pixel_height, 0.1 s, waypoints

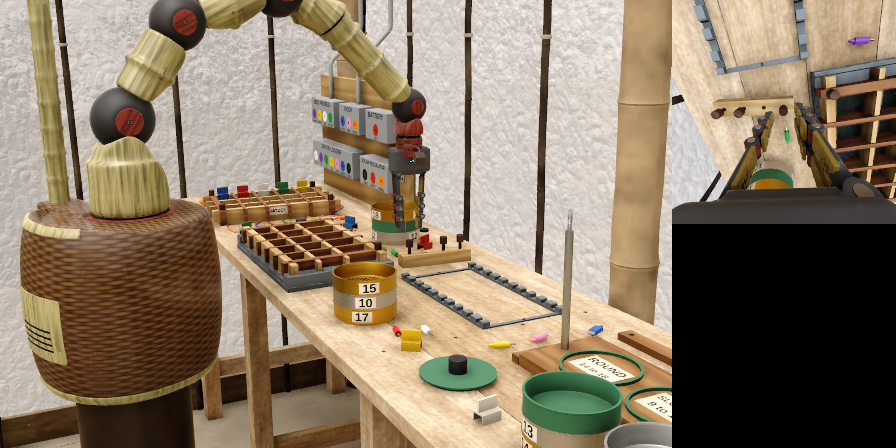R 164 488 1935, 0 100 0, -97 0 -26, 34. Base. Camera 605, -1 25 97, 100 3 0

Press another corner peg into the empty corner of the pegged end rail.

R409220113501498499500 B499499500
